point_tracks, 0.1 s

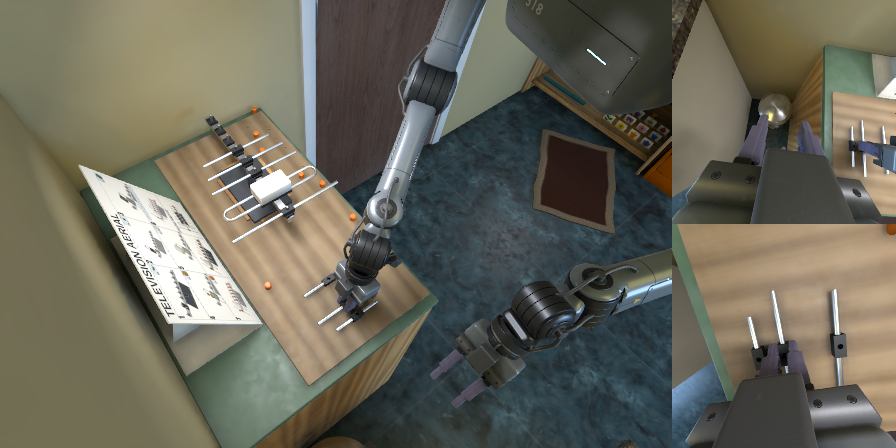R 25 182 999, -20 63 75, -60 -69 41, 15. L 195 276 735, -56 71 43, -56 -71 43, 44. Base. Camera 967, 4 -54 -84
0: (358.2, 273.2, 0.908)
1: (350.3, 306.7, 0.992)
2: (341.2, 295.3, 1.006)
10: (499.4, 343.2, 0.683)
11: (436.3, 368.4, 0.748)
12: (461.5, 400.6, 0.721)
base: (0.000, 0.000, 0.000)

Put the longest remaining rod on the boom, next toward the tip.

0: (358.4, 272.4, 0.905)
1: (348.5, 303.6, 0.991)
2: (343.2, 297.1, 0.999)
